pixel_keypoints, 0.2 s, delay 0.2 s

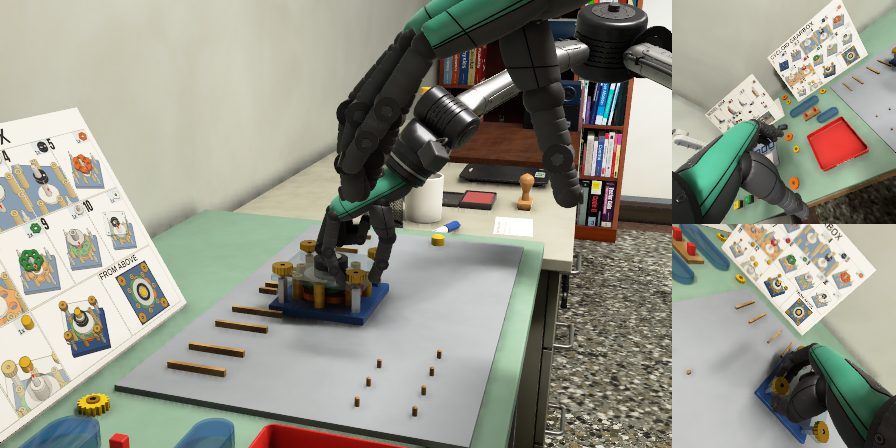R 27 61 972, 0 96 29, -100 -2 7, 26, tips 15 26 125, 24 67 125, 6 67 125, -10 40 66, -21 39 59. L 73 -25 446, -1 96 28, 98 7 -21, 96, tips 15 12 123, 21 -106 124, 4 -106 125, -13 -107 122, -28 -104 102. Base. Camera 408, 1 -96 -28

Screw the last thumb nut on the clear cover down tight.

R521432502528569505510571497t503526491i498488497m499488496r500500498l501500498 L637124499
